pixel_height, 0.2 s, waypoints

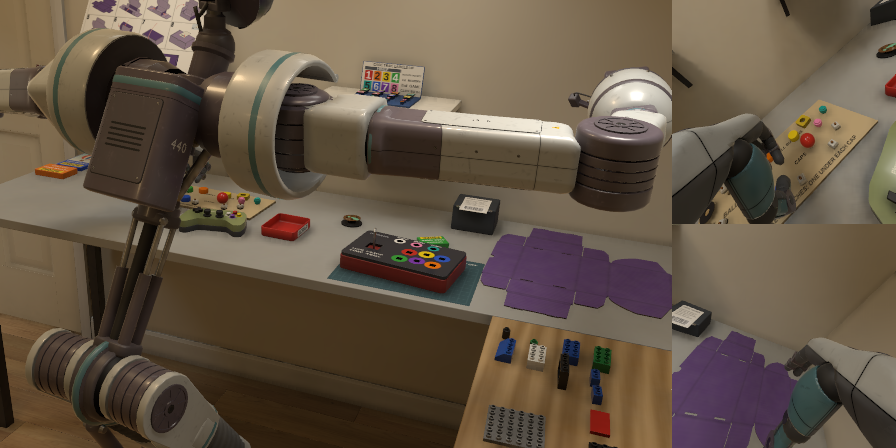R 629 448 1473, -1 100 0, 61 0 79, 119, tips 21 -14 152, 30 130 154, 6 130 155. L -395 660 1970, 0 100 -1, -58 0 -81, 9, tips 24 -38 133, 26 -79 135, 8 -54 93. Base. Camera 729, 2 36 93, 100 -5 0

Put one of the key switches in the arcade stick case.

R611182282500500500500t500500500 L190187055500501500500t500500500i500500500m500500500 B500500500
